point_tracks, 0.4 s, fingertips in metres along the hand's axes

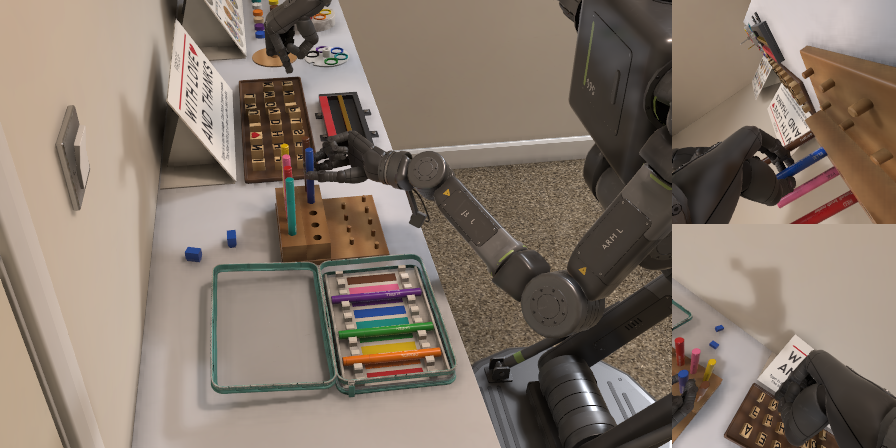R -85 -289 1369, 1 80 60, -99 9 -10, 0, tips 21 44 80, 18 47 124, 6 44 75, -10 40 67, -22 39 60. L -42 -95 1342, -98 18 -2, 13 60 -79, 9, tips 15 -33 124, 24 -58 126, 7 -58 125, -10 -41 62, -21 -40 57. Base. Camera 851, -1 -80 -61
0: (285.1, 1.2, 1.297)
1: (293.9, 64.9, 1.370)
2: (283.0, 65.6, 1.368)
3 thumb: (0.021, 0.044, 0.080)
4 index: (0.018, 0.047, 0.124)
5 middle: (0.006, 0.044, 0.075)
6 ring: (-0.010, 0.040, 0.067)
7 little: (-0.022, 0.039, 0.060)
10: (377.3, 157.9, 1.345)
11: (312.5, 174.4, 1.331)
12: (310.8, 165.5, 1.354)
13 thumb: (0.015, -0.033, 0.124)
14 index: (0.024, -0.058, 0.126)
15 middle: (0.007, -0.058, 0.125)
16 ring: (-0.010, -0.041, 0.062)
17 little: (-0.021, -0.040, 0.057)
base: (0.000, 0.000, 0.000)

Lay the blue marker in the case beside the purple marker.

0: (285.1, 1.3, 1.297)
1: (293.8, 64.9, 1.370)
2: (282.9, 65.6, 1.368)
3 thumb: (0.021, 0.045, 0.080)
4 index: (0.017, 0.048, 0.124)
5 middle: (0.006, 0.044, 0.074)
10: (377.3, 158.5, 1.343)
11: (312.2, 173.6, 1.333)
12: (311.1, 167.5, 1.349)
13 thumb: (0.016, -0.044, 0.122)
14 index: (0.023, -0.052, 0.124)
15 middle: (0.007, -0.054, 0.124)
16 ring: (-0.010, -0.042, 0.058)
17 little: (-0.021, -0.040, 0.053)
